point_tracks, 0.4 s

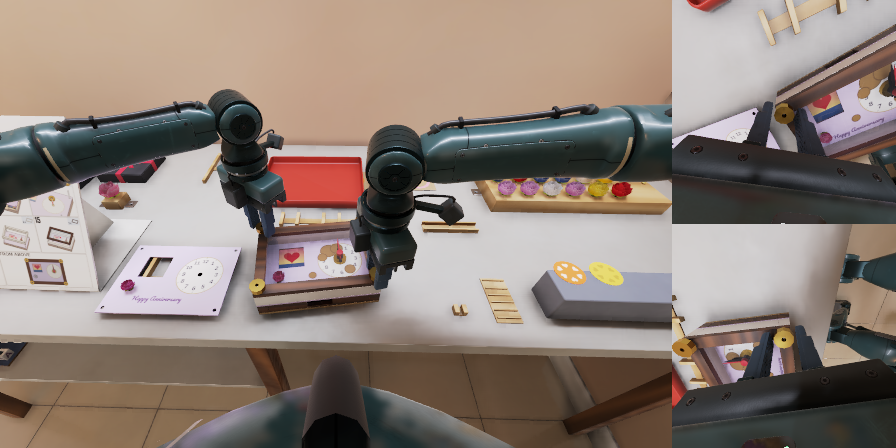R 66 78 466, 1 71 70, 22 68 -70, 30. L -140 3 544, 0 72 69, 80 41 -43, 30. Base. Head 0 44. Camera 457, 0 -72 -69
0: (384.4, 217.2, 0.382)
1: (371.2, 259.1, 0.483)
2: (381.1, 284.0, 0.448)
10: (247.3, 170.6, 0.460)
11: (270.0, 229.9, 0.533)
12: (251.8, 219.0, 0.554)
base: (0.000, 0.000, 0.000)
head: (0.000, 0.767)

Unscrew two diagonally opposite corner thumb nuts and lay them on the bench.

0: (384.7, 216.9, 0.383)
1: (384.4, 261.3, 0.480)
2: (367.4, 281.1, 0.453)
10: (247.4, 170.5, 0.460)
11: (258.6, 233.8, 0.526)
12: (262.7, 215.5, 0.561)
